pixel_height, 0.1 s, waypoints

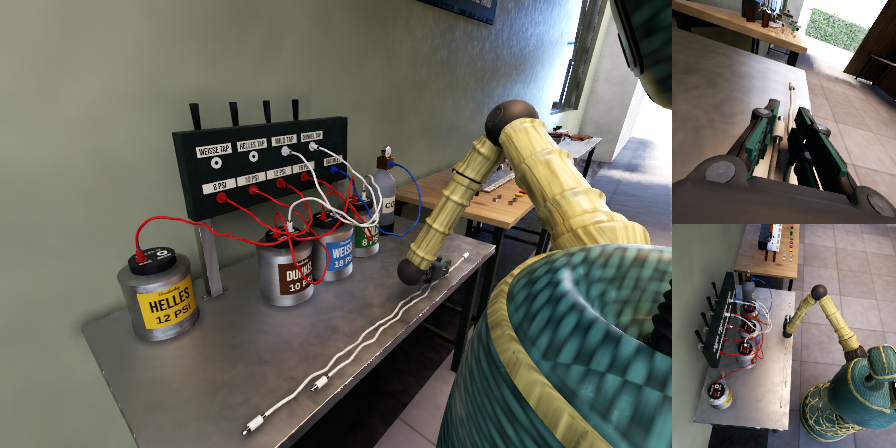R 383 600 1022, 65 31 69, 73 0 -69, 23. Base. Camera 638, 0 39 92, 100 0 0

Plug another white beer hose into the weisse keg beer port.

R440263049500500500533 B500500500
